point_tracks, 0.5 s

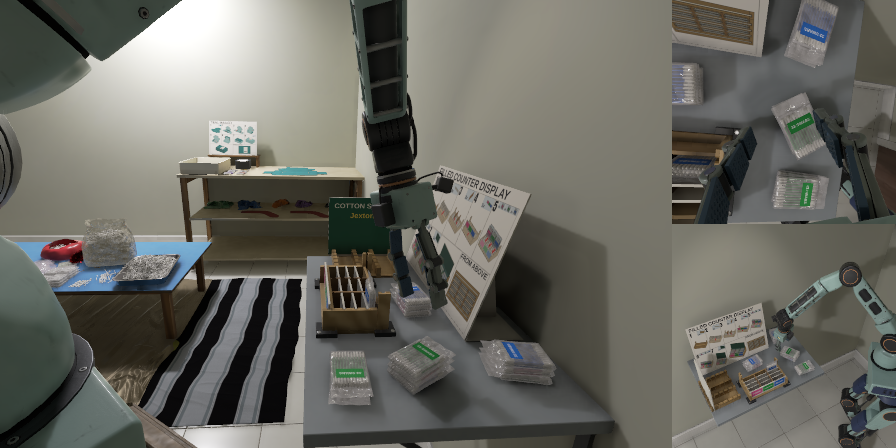R 146 114 584, 23 96 15, 43 3 -90, 72. Base. Camera 400, 3 -96 -28
0: (405.1, 222.3, 0.566)
1: (402.9, 283.9, 0.625)
2: (438.3, 295.0, 0.542)
base: (0.000, 0.000, 0.000)

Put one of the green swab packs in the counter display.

0: (456.3, 252.4, 0.548)
1: (415.2, 309.2, 0.598)
2: (460.8, 335.0, 0.526)
